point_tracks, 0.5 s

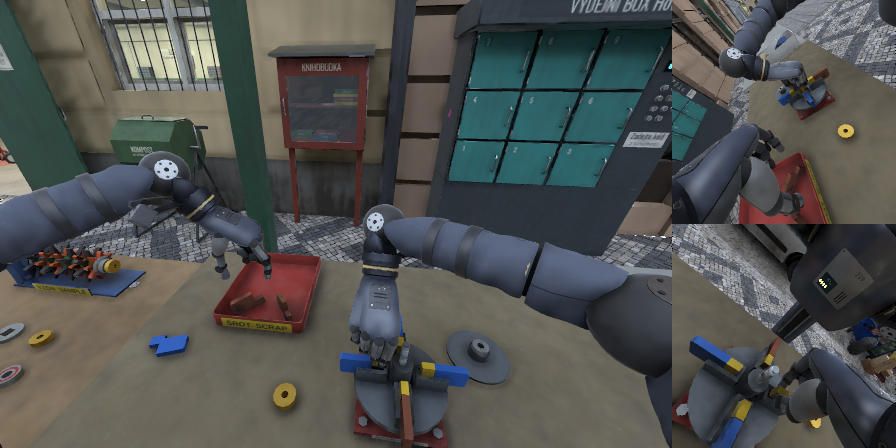R 76 224 447, -3 88 48, -15 47 -87, 0, tips 15 37 124, 16 58 125, 6 45 63, -10 43 56, -22 42 50. L -174 96 507, 0 88 48, -100 0 1, 44, tips 15 -6 124, 14 -87 125, 6 -43 74, -10 -40 66, -21 -40 59. Base. Camera 1341, 0 -88 -48
0: (388.3, 302.5, 0.390)
1: (379.3, 348.4, 0.456)
2: (379.3, 359.0, 0.439)
3: (0.015, 0.037, 0.124)
4: (0.016, 0.058, 0.125)
5: (0.006, 0.045, 0.063)
6: (-0.010, 0.043, 0.056)
7: (-0.022, 0.042, 0.050)
10: (233.5, 217.9, 0.450)
11: (229.0, 272.5, 0.507)
12: (261.7, 272.5, 0.507)
13: (0.015, -0.006, 0.124)
14: (0.014, -0.087, 0.125)
15: (0.006, -0.043, 0.074)
16: (-0.010, -0.040, 0.066)
17: (-0.021, -0.040, 0.059)
base: (0.000, 0.000, 0.000)

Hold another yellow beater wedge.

0: (386.9, 308.6, 0.396)
1: (378.1, 353.0, 0.462)
2: (378.1, 363.6, 0.444)
3: (0.019, 0.062, 0.114)
4: (0.021, 0.031, 0.112)
6: (-0.010, 0.043, 0.055)
7: (-0.021, 0.042, 0.051)
10: (233.6, 217.9, 0.449)
11: (229.0, 272.5, 0.507)
12: (261.9, 272.5, 0.507)
13: (0.014, -0.006, 0.124)
14: (0.015, -0.087, 0.125)
17: (-0.022, -0.039, 0.059)
